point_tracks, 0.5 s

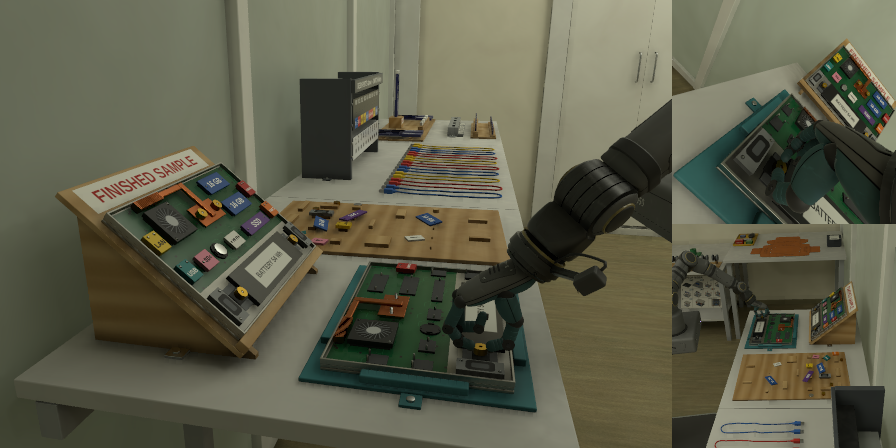R 167 149 657, 1 95 30, -97 -6 23, 5, tips 15 26 91, 15 50 92, 6 38 59. Base. Camera 1124, -1 -95 -30
0: (485.0, 253.7, 0.622)
1: (488.8, 351.1, 0.654)
2: (466.5, 348.6, 0.660)
3: (0.015, 0.026, 0.091)
4: (0.015, 0.050, 0.092)
5: (0.006, 0.038, 0.059)
base: (0.000, 0.000, 0.000)

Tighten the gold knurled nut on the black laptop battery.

0: (485.1, 254.5, 0.621)
1: (489.6, 352.1, 0.654)
2: (465.7, 349.4, 0.660)
3: (0.004, 0.025, 0.090)
4: (0.024, 0.051, 0.092)
5: (0.006, 0.038, 0.058)
